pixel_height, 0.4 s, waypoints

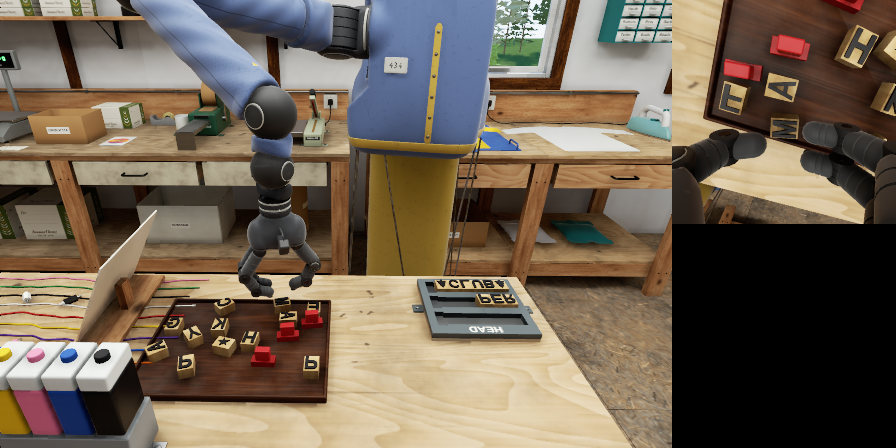R -113 496 703, 0 100 1, -97 0 -23, 32, tips 0 -28 159, 15 26 160, -15 27 160. Base. Camera 554, 0 44 90, 100 0 0

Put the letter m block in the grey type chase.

R280289056500500500499t500500500i500500500m500500500 B500500500
